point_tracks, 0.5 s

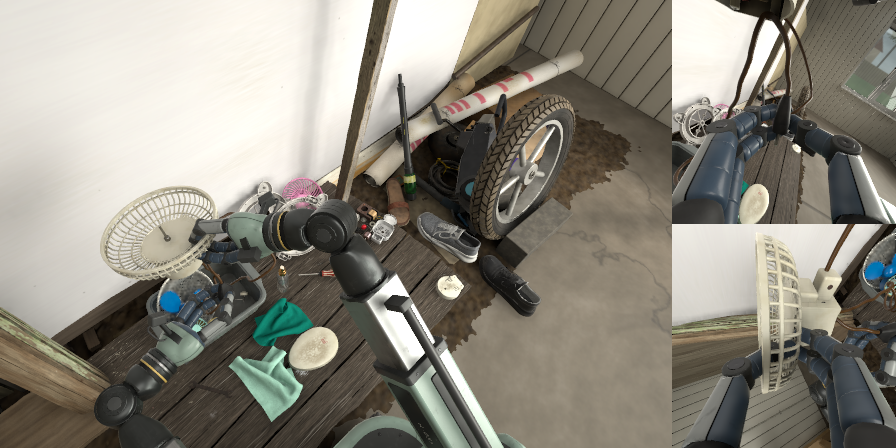R -229 29 688, -91 11 39, 38 58 72, 0, tips 0 5 139, 12 19 149, -12 16 149. L -213 138 808, 56 -64 52, 78 20 -59, 3, tips 0 10 143, 12 -14 146, -12 -6 143. Camera 1340, 8 -56 -82
0: (256.5, 233.5, 0.641)
1: (190.9, 237.5, 0.681)
2: (198.5, 244.2, 0.695)
3: (0.000, 0.005, 0.139)
4: (0.012, 0.019, 0.149)
5: (-0.012, 0.016, 0.149)
10: (176.6, 344.6, 0.745)
11: (227.5, 296.6, 0.801)
12: (220.1, 293.1, 0.815)
13: (0.000, 0.010, 0.143)
14: (0.012, -0.014, 0.146)
15: (-0.012, -0.006, 0.143)

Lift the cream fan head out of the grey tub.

0: (257.1, 233.5, 0.640)
1: (191.0, 237.1, 0.679)
2: (198.6, 243.8, 0.694)
3: (0.000, 0.026, 0.123)
4: (0.012, -0.017, 0.130)
5: (-0.012, -0.017, 0.132)
10: (175.1, 343.8, 0.742)
11: (225.7, 296.4, 0.805)
12: (218.7, 293.3, 0.816)
13: (0.000, -0.011, 0.132)
14: (0.012, 0.007, 0.137)
15: (-0.012, 0.005, 0.138)
